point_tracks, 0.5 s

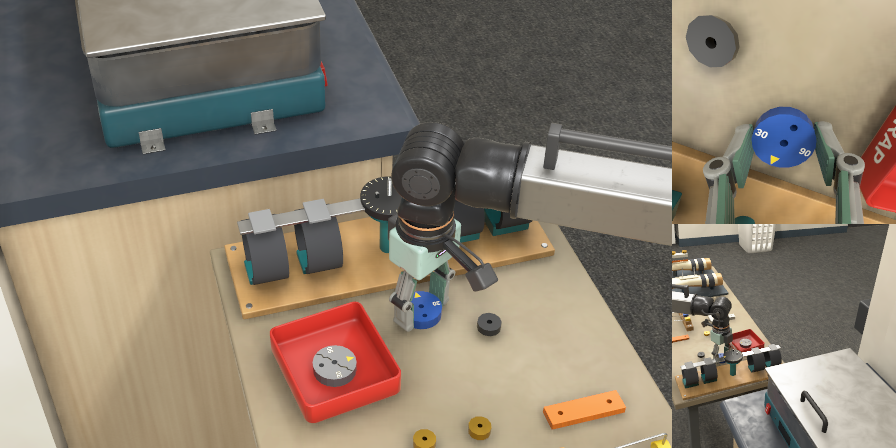R 107 101 1298, 2 73 68, -73 47 -49, 50. Camera 975, -2 -73 -68
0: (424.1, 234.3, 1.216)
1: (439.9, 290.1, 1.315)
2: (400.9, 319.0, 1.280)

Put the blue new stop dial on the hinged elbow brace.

0: (424.6, 193.5, 1.180)
1: (443.1, 259.5, 1.271)
2: (398.5, 277.0, 1.251)
